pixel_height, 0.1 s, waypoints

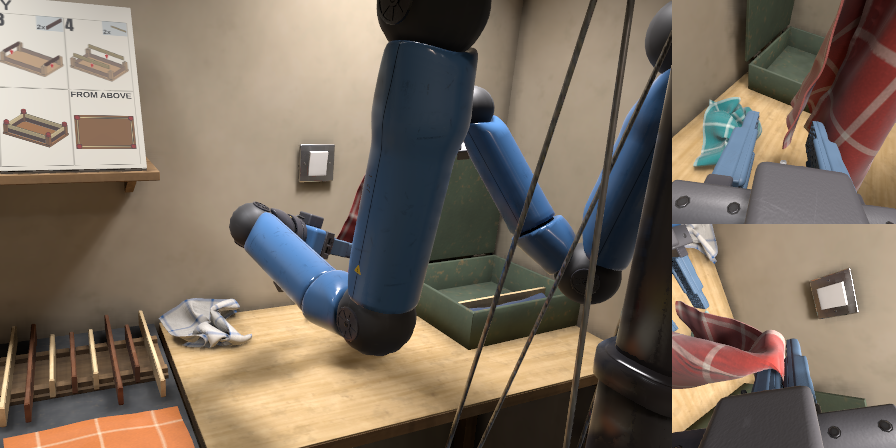R 94 167 1080, -57 53 63, -15 -82 55, 7. L 24 331 1053, 67 34 66, 71 0 -71, 46. Base. Camera 549, 1 26 97, 100 -5 0

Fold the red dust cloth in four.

R379162382500501500498 L338246219500500500501 B500500500
